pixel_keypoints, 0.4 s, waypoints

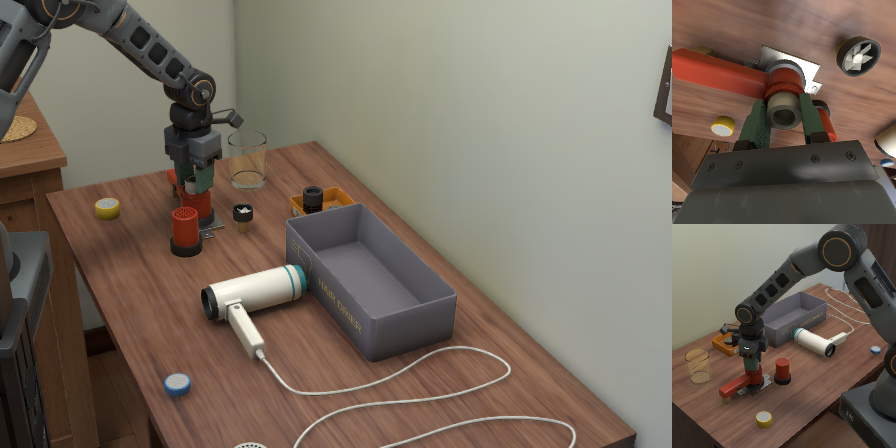R -266 -83 1734, -3 86 52, 82 31 -47, 38. Base. Camera 919, 3 -86 -51

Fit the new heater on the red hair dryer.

R356349501350429501369442501 B500500500
